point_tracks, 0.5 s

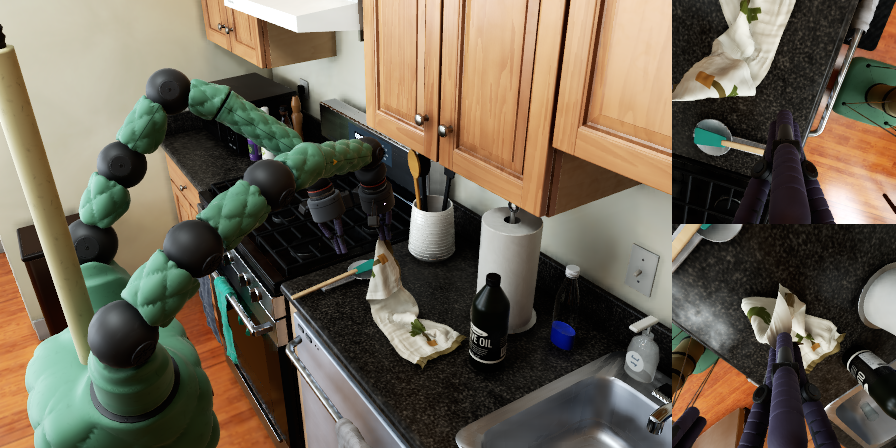R 127 28 1571, 23 80 56, 89 -40 21, 4. L 15 61 1524, 32 89 32, -32 42 -85, 2. Camera 1027, -5 -87 -49
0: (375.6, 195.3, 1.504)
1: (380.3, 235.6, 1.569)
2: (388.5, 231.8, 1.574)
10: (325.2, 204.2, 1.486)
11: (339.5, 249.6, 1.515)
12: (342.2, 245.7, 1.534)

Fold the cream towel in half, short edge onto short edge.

0: (380.9, 230.7, 1.530)
1: (382.4, 269.1, 1.595)
2: (389.2, 266.4, 1.600)
10: (327.4, 233.4, 1.501)
11: (338.3, 280.5, 1.521)
12: (344.3, 270.8, 1.563)
